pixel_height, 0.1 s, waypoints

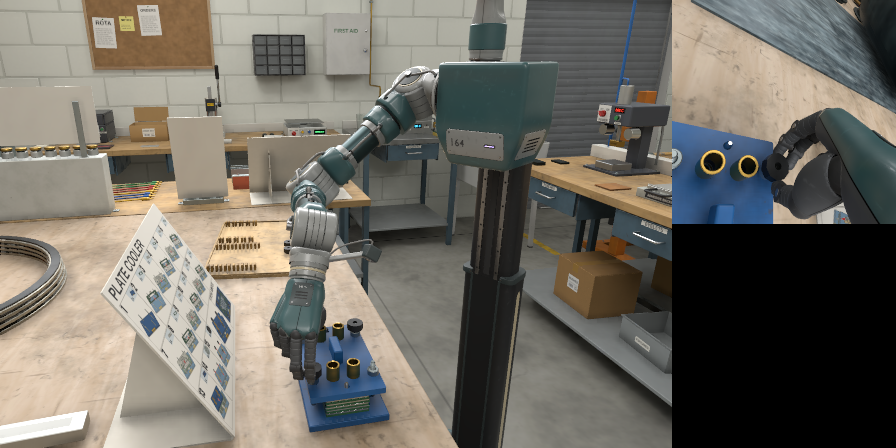R -45 461 650, -1 100 -1, -19 -1 -98, 19, tips 10 31 123, 23 69 125, 6 61 123, -10 43 56, -22 42 51. Base. Camera 545, 0 32 95, 100 0 0

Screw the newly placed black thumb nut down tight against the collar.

R311366084500500500508t503494501i500504500m500506501r500500501l500500500 B500500500
